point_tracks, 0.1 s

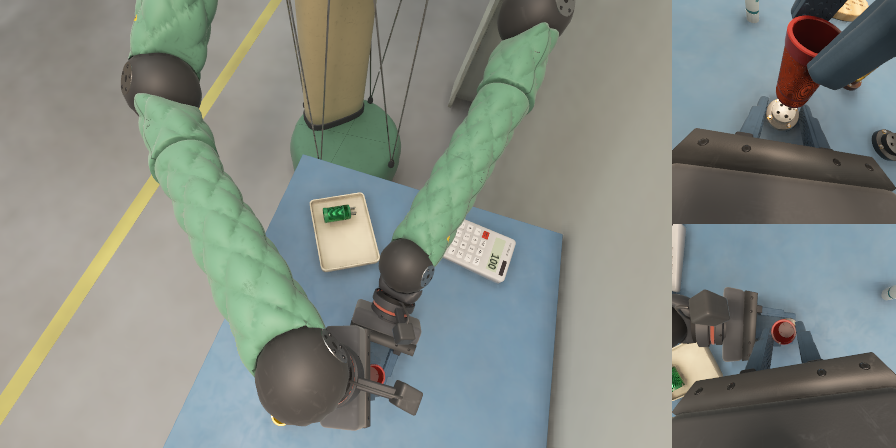R 53 223 492, 41 39 83, -4 91 -41, 32. L 54 263 583, -29 94 19, -94 -31 11, 43. Camera 654, 2 -41 -91
0: (338.2, 373.4, 0.393)
1: (370.8, 356.1, 0.503)
2: (370.9, 394.7, 0.482)
10: (388.0, 312.6, 0.560)
11: (349.0, 367.4, 0.586)
12: (383.8, 380.6, 0.579)

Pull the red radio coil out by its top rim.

0: (338.1, 373.3, 0.387)
1: (371.1, 367.3, 0.491)
2: (371.2, 382.6, 0.482)
10: (387.8, 313.2, 0.561)
11: (351.6, 368.7, 0.588)
12: (380.9, 379.8, 0.582)
